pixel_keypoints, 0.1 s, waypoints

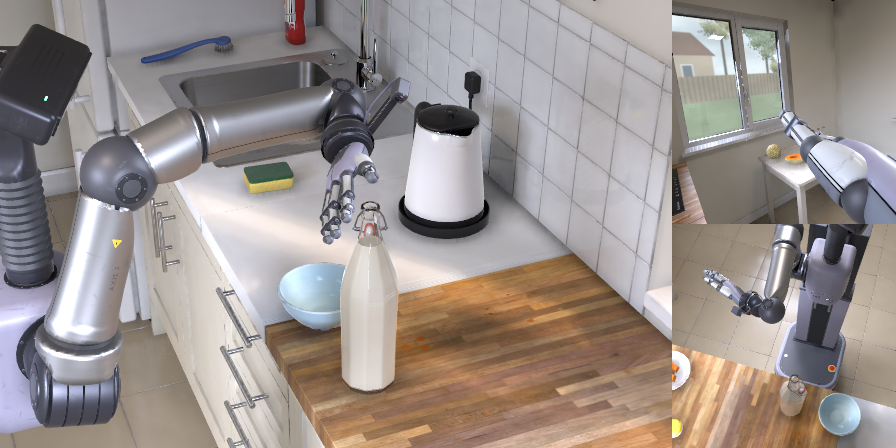R 62 -6 1287, 62 74 -26, -59 22 -78, 29, tips 57 80 66, 22 117 85, 3 125 90, -14 119 85. Camera 1133, -1 -86 -51

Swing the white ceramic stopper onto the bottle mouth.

R489378500562485498542496502t492503501i501498502m501489506r500497502
